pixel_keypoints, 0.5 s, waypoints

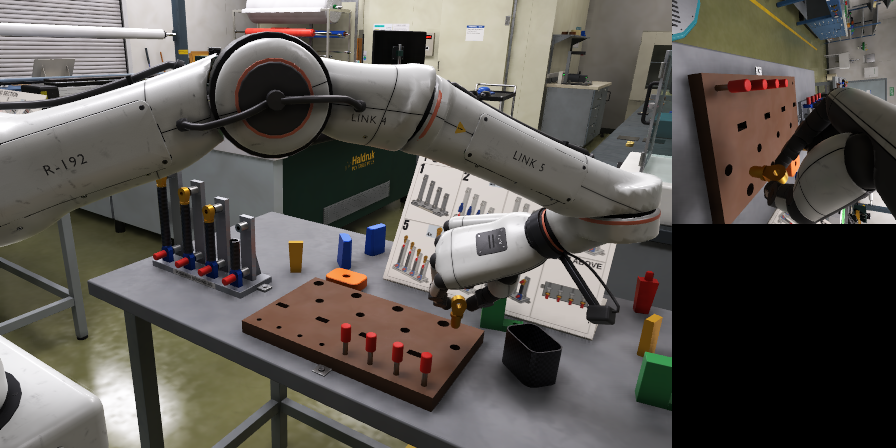R 191 121 805, 2 51 86, -100 -5 6, 8, tips 22 45 176, 22 84 178, 10 63 90, -14 60 80, -31 59 72. Base. Camera 462, 2 -94 -33

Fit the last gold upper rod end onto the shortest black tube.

R498490573516548558505546562t501512496i502486496m500500500r500500500l501500500 B500500500
